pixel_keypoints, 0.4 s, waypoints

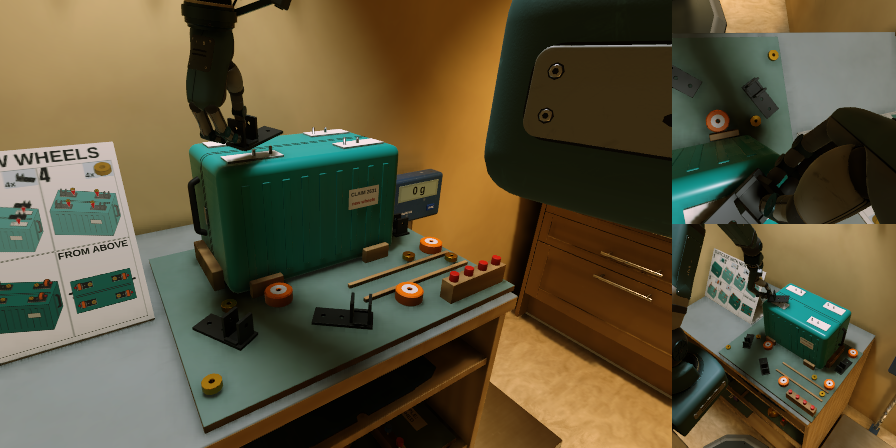R -150 -143 563, 11 44 89, -37 85 -37, 9, tips 15 35 124, 21 60 125, 4 58 125. Base. Camera 399, 1 -91 -41

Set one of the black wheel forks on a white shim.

R335243639384328599374344608t501501500i500498500m500500500 B500500500
